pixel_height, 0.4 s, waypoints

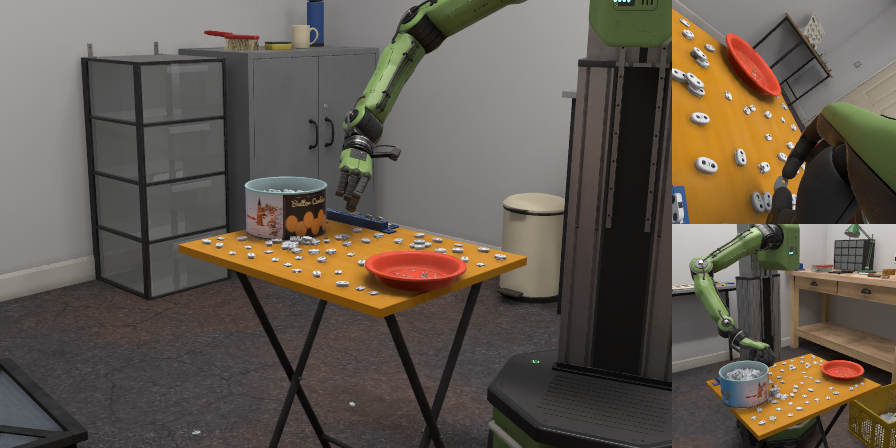R 29 396 1688, -26 92 -30, 5 -30 -95, 3, tips 18 33 107, 18 59 108, 7 44 67, -10 42 59. Base. Camera 444, 0 24 97, 100 -1 0

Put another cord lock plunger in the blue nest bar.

R347212046492482518497t501503499i500497498m500500500r500500500 B500500500
